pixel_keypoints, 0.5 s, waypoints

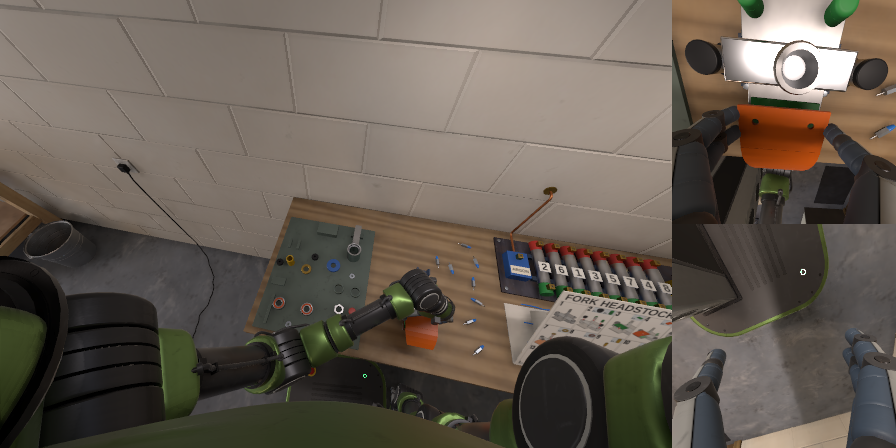R 206 710 957, 3 47 88, 37 -83 42, 126, tips 0 -75 146, 12 74 147, -12 74 147. L 267 286 778, 0 54 84, 98 17 -11, 89, tips 0 52 145, 12 -54 147, -12 -54 146. Base. Camera 1726, 0 -54 -84

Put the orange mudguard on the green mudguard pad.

R559789500t500500500i500500500 L597622505600643506569633504t500462494i500532498m500533497 B500500500
